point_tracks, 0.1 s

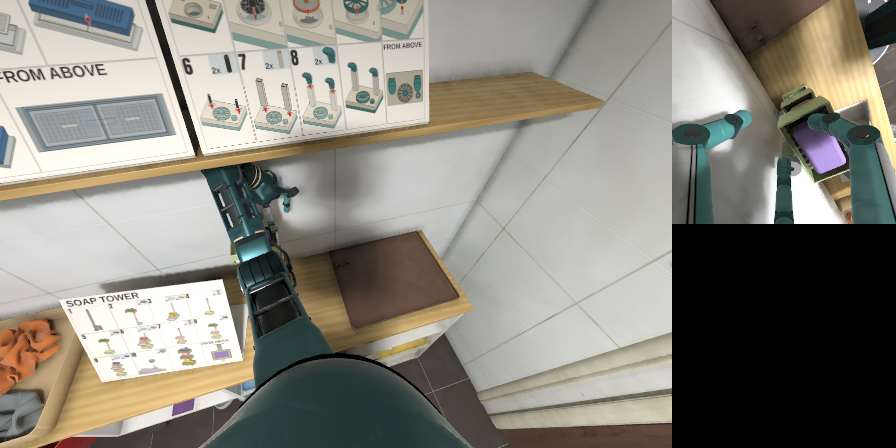R -191 -18 729, 5 65 76, -69 57 -45, 72, tips 0 -51 152, 35 20 153, -35 20 153. Base. Head 1 49. Camera 1679, 0 -66 -75
0: (260.8, 186.5, 0.638)
1: (283.8, 208.7, 0.749)
2: (259.2, 225.6, 0.708)
3: (0.000, -0.051, 0.152)
4: (0.035, 0.020, 0.153)
5: (-0.035, 0.020, 0.153)
base: (0.000, 0.000, 0.000)
head: (0.017, 0.850)

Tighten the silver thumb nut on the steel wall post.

0: (258.0, 187.3, 0.637)
1: (278.4, 211.3, 0.744)
2: (259.3, 224.2, 0.712)
3: (0.000, -0.039, 0.152)
4: (0.025, 0.014, 0.153)
5: (-0.025, 0.014, 0.153)
base: (0.000, 0.000, 0.001)
head: (0.020, 0.850)
